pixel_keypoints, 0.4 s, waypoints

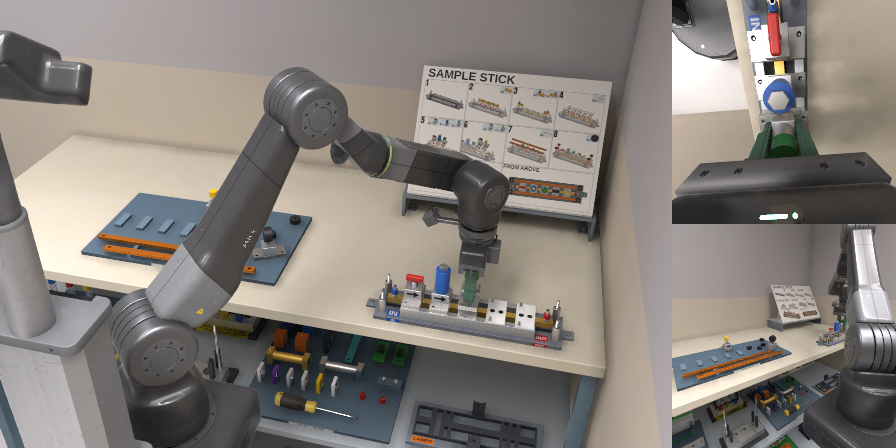R 257 125 1388, 1 84 54, 26 -52 81, 29. Base. Camera 933, -1 -84 -54

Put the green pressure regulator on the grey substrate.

R638524503631610506633592500 B500500500
